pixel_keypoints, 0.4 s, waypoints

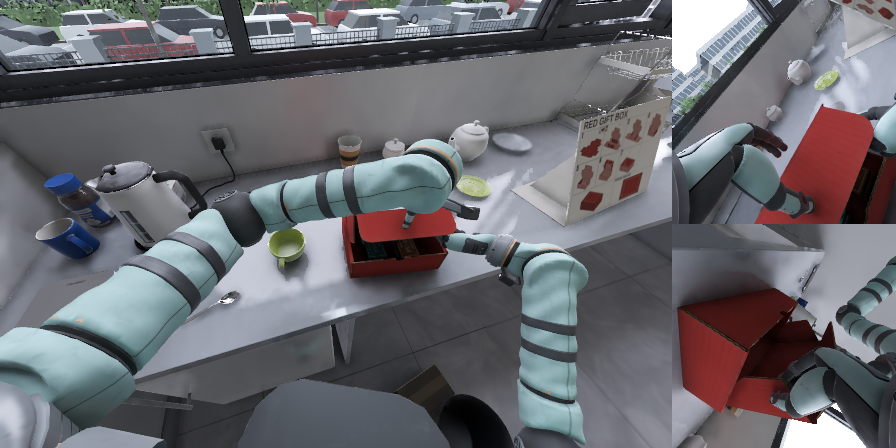R 251 2 532, -11 -53 84, -99 5 -10, 0, tips 13 34 103, 18 45 104, 3 46 105. L 152 -29 479, 4 59 81, -23 79 -57, 62, tips 13 -2 104, 17 -76 106, 4 -76 105. Base. Head 8 42. Camera 1382, -2 -67 -75

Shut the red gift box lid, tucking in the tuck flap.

R635549502609500502598500501t501496500i500504500m500504500 L585412500568499506570460497t500498500i500500500m500499500 B500500500 E499500
